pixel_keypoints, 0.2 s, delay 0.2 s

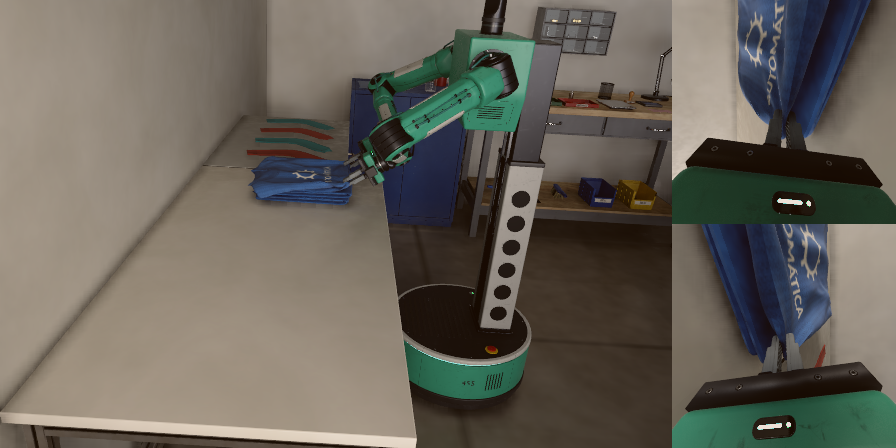R 45 -230 2150, -87 45 20, -49 -80 -34, 8. L 40 -150 1966, -86 46 21, 51 79 34, 7. Base. Camera 731, 5 -91 -40

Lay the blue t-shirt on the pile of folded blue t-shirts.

R540394503513418502511413504 L542418503513444502511439503 B500500500
